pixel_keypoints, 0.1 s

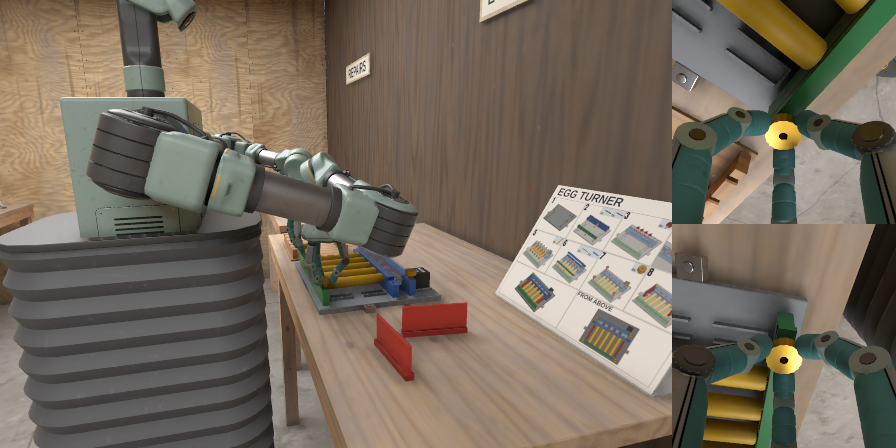R -27 122 946, 2 98 21, -99 0 11, 21, tips 0 -18 146, 16 9 146, -16 9 146. L -101 62 1242, 2 98 22, -15 22 -96, 20, tips 0 18 146, 16 -10 146, -15 -9 145. Base. Camera 387, -2 -98 -21

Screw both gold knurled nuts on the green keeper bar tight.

R486502501491579494484576507t500515493i480490488m520487487 L464469501463530509469528492t500484492i483514489m518510490 B500500500
